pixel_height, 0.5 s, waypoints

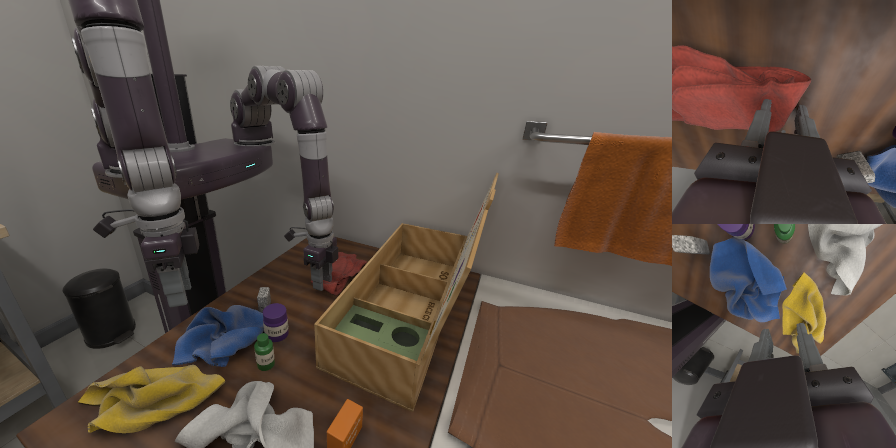R -282 341 470, 0 100 0, 27 0 -96, 36. L -40 509 747, 2 100 2, -50 3 -87, 36. Base. Camera 532, 0 41 91, 100 1 0

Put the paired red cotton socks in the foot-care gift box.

R179290191 L323279022499500500477 B500500500
